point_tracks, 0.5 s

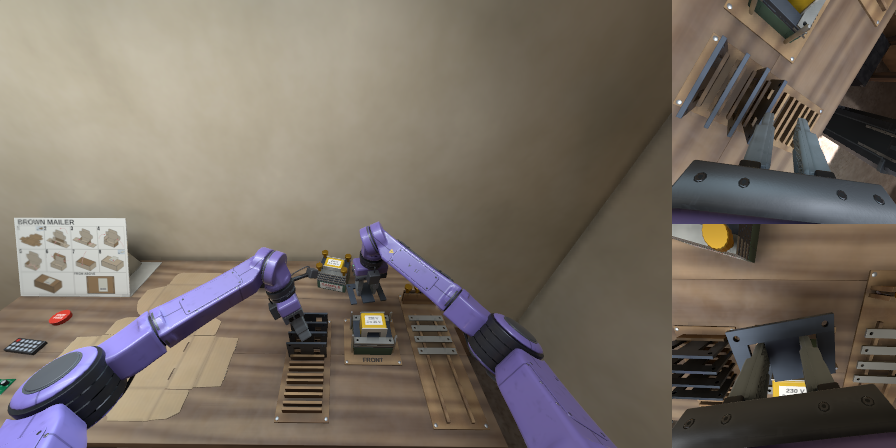R 95 209 735, -4 82 58, 98 -7 17, 38. L -88 283 613, 34 88 33, 35 21 -91, 26. Base. Camera 1565, 0 -83 -56
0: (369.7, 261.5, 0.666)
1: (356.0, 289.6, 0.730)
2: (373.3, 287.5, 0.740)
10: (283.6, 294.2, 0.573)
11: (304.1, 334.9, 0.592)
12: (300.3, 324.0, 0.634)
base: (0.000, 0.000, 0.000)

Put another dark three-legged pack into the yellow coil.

0: (371.5, 272.6, 0.709)
1: (365.3, 297.7, 0.777)
2: (371.2, 297.7, 0.777)
10: (299.7, 306.8, 0.565)
11: (303.2, 342.9, 0.612)
12: (304.9, 327.0, 0.650)
